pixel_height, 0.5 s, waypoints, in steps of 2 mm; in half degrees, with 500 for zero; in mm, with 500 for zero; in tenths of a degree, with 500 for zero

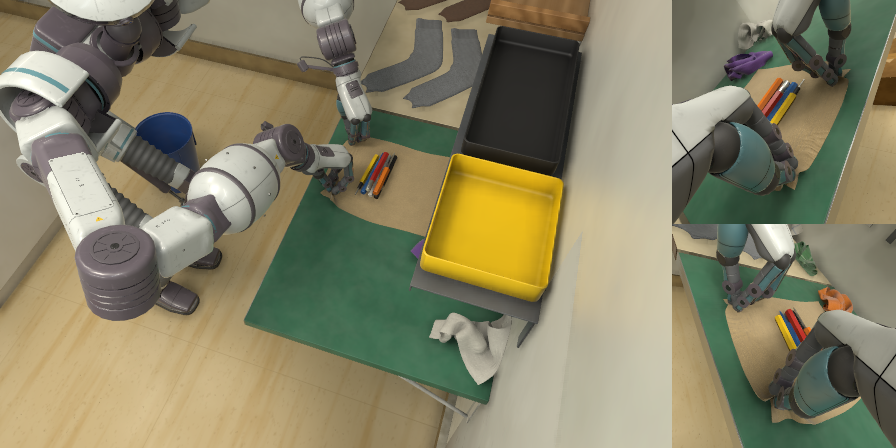R -22 1095 866, 5 100 2, 92 -5 39, 0, tips 20 50 154, 32 60 154, 4 59 153. L 35 1097 1025, 3 100 -5, -48 6 88, 0, tips 22 -52 153, 31 -63 155, 9 -58 153. Base. Camera 1918, -1 83 56, 100 1 0

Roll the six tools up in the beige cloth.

R331183410500500500500t506538481i496476488m503490494 L353137410500500500500t503465483i497524488m499509494
